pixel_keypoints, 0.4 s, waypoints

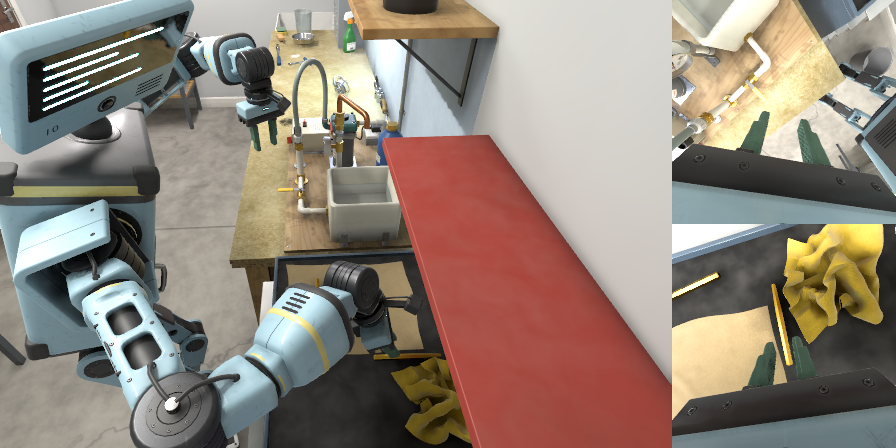R 111 240 766, 41 67 62, 5 66 -75, 24. L -191 -220 1044, 0 74 67, -76 43 -48, 41. Base. Camera 746, 0 -74 -67

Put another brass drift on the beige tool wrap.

R537648540556678535558708537 L423315500 B500500500
